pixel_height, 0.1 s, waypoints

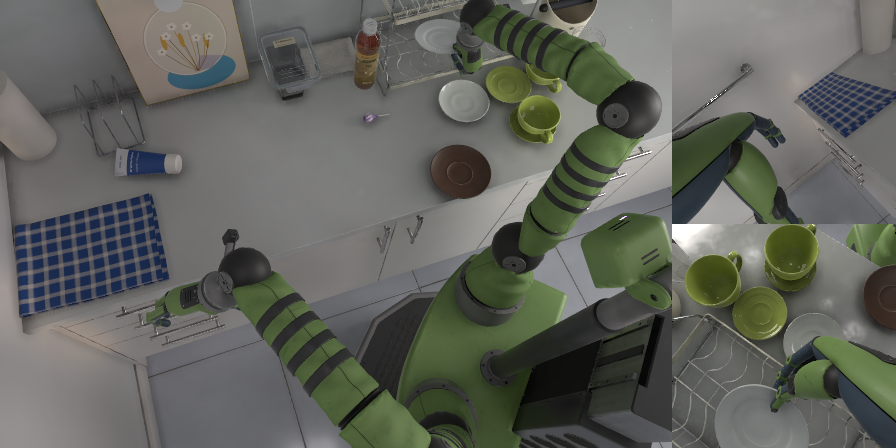R 334 1087 960, -17 66 73, 36 73 -58, 3, tips 18 36 147, 24 55 145, 6 53 143. L -230 972 233, 0 100 0, 99 0 17, 118, tips 15 27 141, 23 -110 144, 6 -110 144. Camera 1177, 2 92 39, 100 -2 0

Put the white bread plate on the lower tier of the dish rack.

R458053089496500499512t498491500i500503499m500505500 L202311206501502500500
